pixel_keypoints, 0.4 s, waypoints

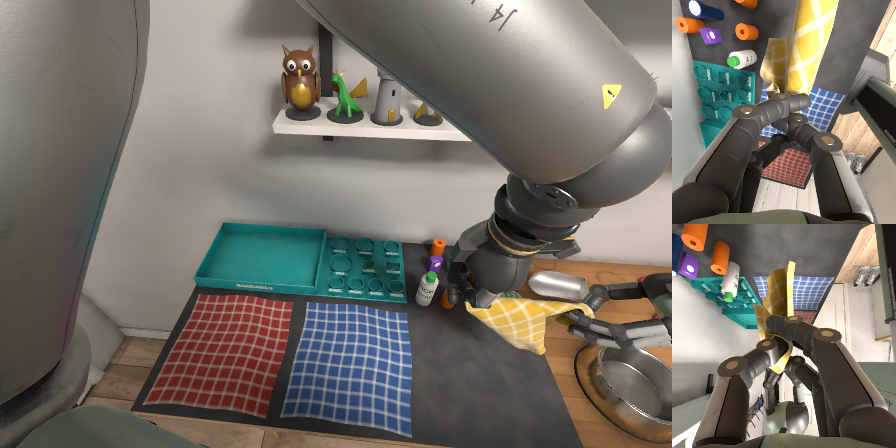R 373 148 440, -72 38 58, -13 75 -65, 0, tips 0 -4 144, 23 -8 143, 0 11 149, -23 -6 143. L 201 102 448, 1 59 81, -2 81 -59, 0, tips 0 -6 140, 23 15 138, 0 -16 152, -23 15 139. Base. Camera 651, 0 -72 -69

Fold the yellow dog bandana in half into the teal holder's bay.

R877583374760607426766632417t500515492i500499500m500483494r500500500 L653560551623620541621603540t500485488i500500500m500534484r500500500 B500500500
